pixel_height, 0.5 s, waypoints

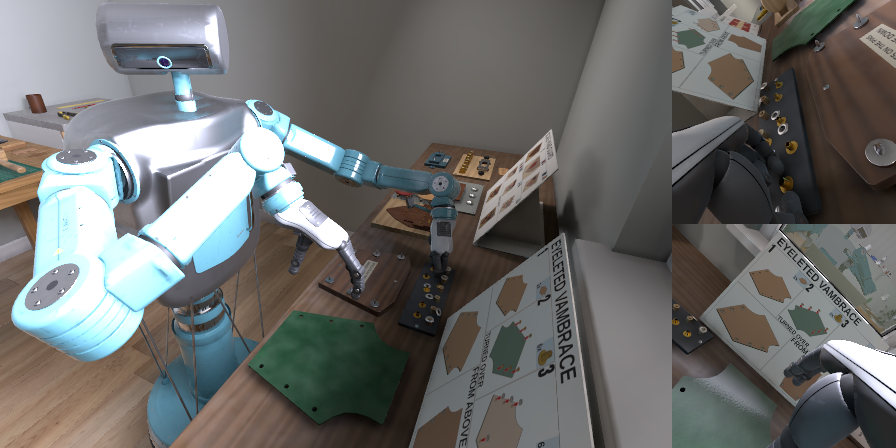R -15 367 473, 0 100 -1, 90 -1 -43, 96, tips 15 -12 123, 21 106 124, 4 106 125. L 263 564 758, 0 100 0, 8 0 100, 12, tips 17 -28 106, 17 -66 107, 6 -43 75. Base. Camera 569, 1 49 87, 100 -1 0

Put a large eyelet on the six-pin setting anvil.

R324276203t500500500 L434269010499500499488t501487494i502512495m500500497 B500500500
